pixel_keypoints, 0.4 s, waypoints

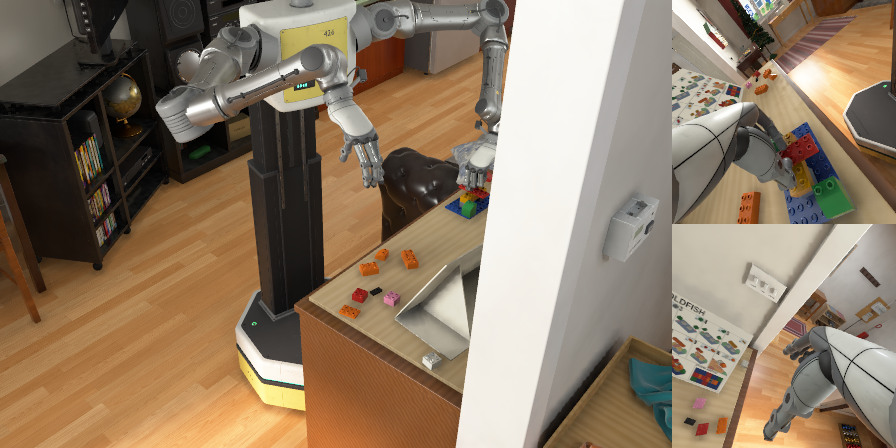R 55 -124 1464, 1 82 57, 53 48 -70, 104, tips 9 -10 133, 25 112 135, 7 113 135, -11 113 131. L 437 -113 2115, 2 84 55, 68 -42 61, 6, tips 17 -35 122, 19 -66 124, 7 -48 72, -11 -45 63. Base. Camera 1187, -2 -82 -57

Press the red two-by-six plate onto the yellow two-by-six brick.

R524339500 L639399502638447501634451504t500496498i500505498m500500499r500500500 B500500500
